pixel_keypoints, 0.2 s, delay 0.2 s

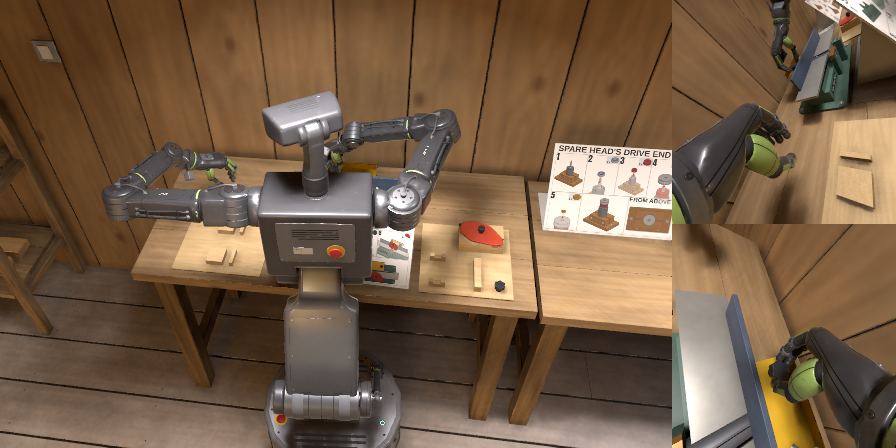R -6 -197 2078, 6 69 72, -60 -55 58, 25, tips 16 25 124, 24 66 125, 7 65 126, -10 43 56, -22 41 51. L -367 -145 2015, 27 58 77, -85 51 -9, 24, tips 15 -27 124, 21 -66 126, 5 -66 125, -13 -67 121, -27 -68 110. Base. Camera 1501, -3 -70 -72

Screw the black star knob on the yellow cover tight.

R495373501497419501498411499t503518495i499490497m499490496r500500500l500500500 L376399500384440499397428500t500500500m500500500r500500500l500500500 B500500500
